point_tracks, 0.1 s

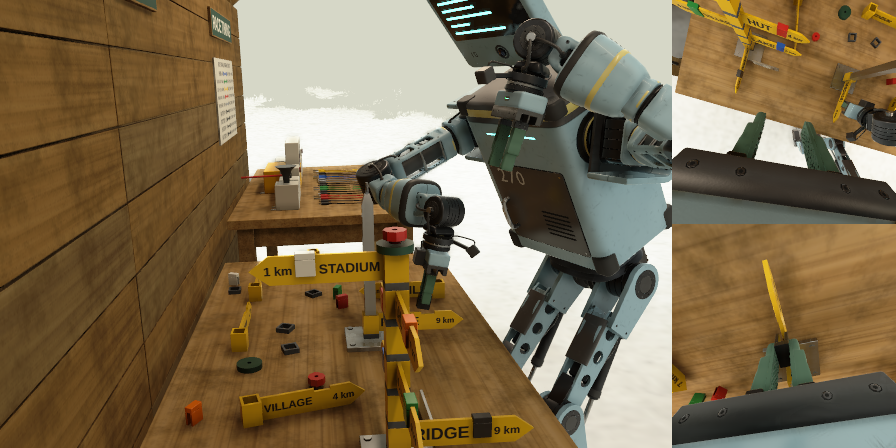R 208 171 1438, -18 96 22, 4 23 -97, 15. L 292 -110 1085, -25 95 20, -12 -23 97, 47. Base. Camera 610, -4 -97 -23
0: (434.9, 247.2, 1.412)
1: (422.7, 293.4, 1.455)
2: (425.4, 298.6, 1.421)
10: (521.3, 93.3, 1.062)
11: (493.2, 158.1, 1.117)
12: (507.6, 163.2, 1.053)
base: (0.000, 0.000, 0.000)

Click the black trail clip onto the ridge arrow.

0: (435.1, 251.9, 1.414)
1: (423.5, 299.1, 1.450)
2: (425.0, 302.1, 1.430)
10: (521.2, 93.2, 1.062)
11: (493.1, 158.0, 1.118)
12: (507.5, 163.1, 1.053)
